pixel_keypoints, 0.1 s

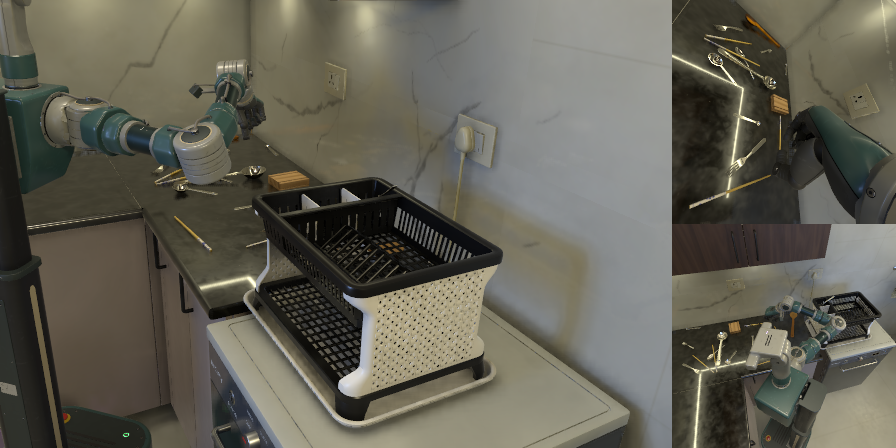R -232 -228 1682, 16 87 46, -5 -46 89, 7, tips 18 32 106, 18 63 107, 6 44 74, -10 40 66, -21 39 60. Base. Camera 761, 4 -91 -41

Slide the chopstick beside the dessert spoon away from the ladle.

R392311527400377527400370530t500499500i500500500m500500500r500500500l500500500 B500500500
